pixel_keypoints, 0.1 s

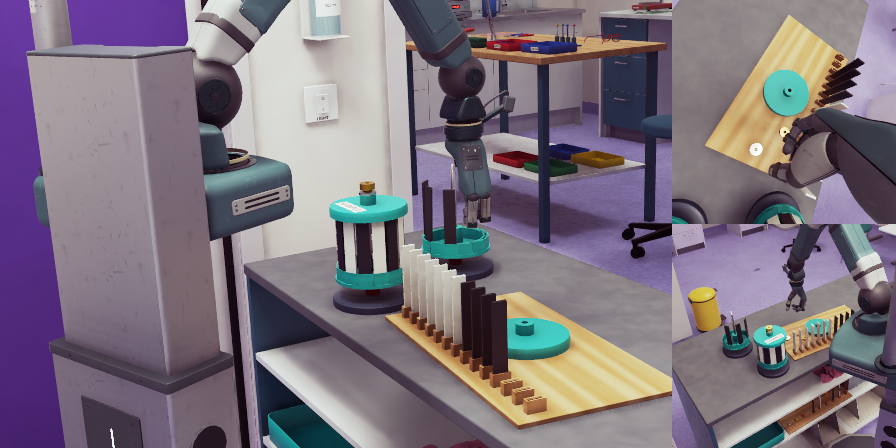R 230 -23 1746, 0 62 78, 11 78 -62, 5, tips 15 38 124, 22 56 98, 4 59 103. Base. Camera 628, -6 -97 -25

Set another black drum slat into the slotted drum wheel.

R651428461636489464641510462t501499500i500499500m500500500 B500500500
